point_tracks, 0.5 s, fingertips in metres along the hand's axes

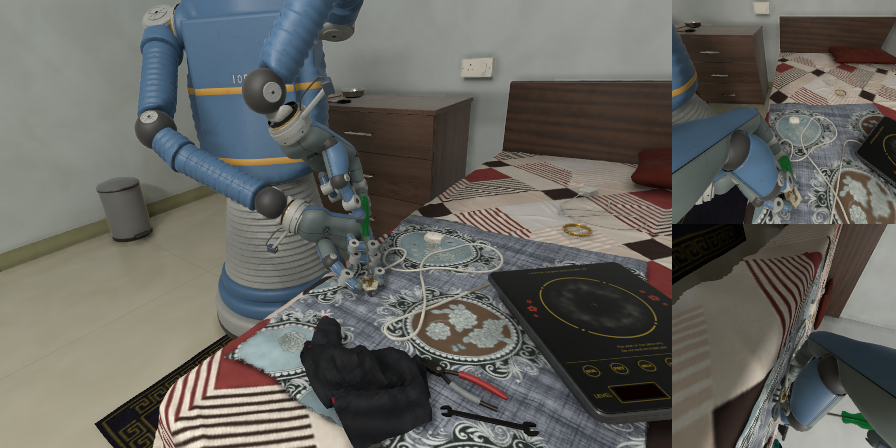R 72 132 896, 43 68 -60, 88 -15 46, 20, tips 26 42 198, 28 105 200, 11 72 101, -19 69 90. L 53 -31 845, 41 91 4, -36 20 -91, 4, tips 28 -54 198, 29 -96 201, 11 -72 101, -19 -69 90. Camera 518, -6 -91 -41
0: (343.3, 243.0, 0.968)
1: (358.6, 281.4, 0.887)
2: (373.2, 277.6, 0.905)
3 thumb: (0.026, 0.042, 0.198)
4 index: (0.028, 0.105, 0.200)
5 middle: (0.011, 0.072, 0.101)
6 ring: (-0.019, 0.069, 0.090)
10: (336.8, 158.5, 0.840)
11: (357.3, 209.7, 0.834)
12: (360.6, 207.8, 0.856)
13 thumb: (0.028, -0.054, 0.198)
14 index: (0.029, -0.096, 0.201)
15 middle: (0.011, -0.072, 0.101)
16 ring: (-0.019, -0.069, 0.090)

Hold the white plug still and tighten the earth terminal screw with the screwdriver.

0: (343.2, 242.9, 0.968)
1: (361.3, 280.6, 0.890)
2: (370.5, 278.2, 0.902)
3 thumb: (0.027, 0.053, 0.196)
4 index: (0.029, 0.095, 0.198)
10: (341.4, 158.1, 0.855)
11: (356.6, 209.5, 0.841)
12: (362.7, 207.8, 0.854)
13 thumb: (0.027, -0.065, 0.195)
14 index: (0.031, -0.083, 0.197)
